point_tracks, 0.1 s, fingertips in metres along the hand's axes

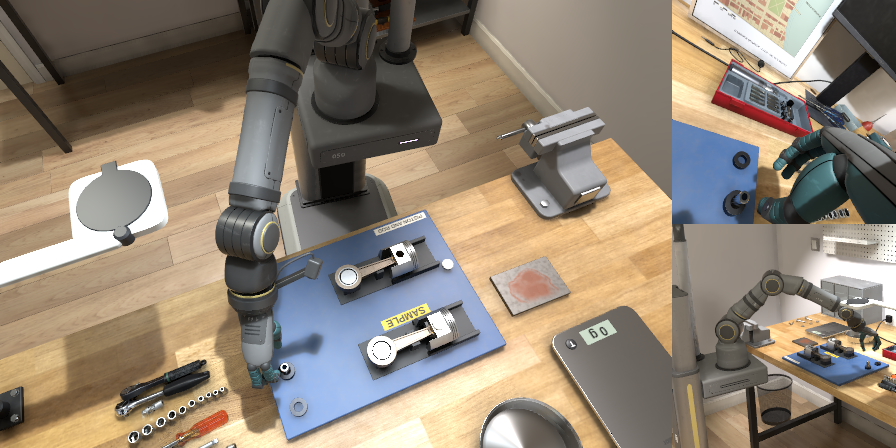R -92 200 647, 11 52 85, -15 85 -50, 30, tips 12 18 104, 20 60 105, 5 61 105. Base. Camera 766, -3 -51 -86
0: (250.9, 333.1, 0.545)
1: (276.7, 340.9, 0.660)
2: (269.4, 374.7, 0.635)
3 thumb: (0.012, 0.018, 0.104)
4 index: (0.020, 0.060, 0.105)
5 middle: (0.005, 0.061, 0.105)
base: (0.000, 0.000, 0.000)

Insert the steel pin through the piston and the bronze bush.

0: (256.3, 337.8, 0.563)
1: (280.5, 344.6, 0.677)
2: (273.5, 377.5, 0.652)
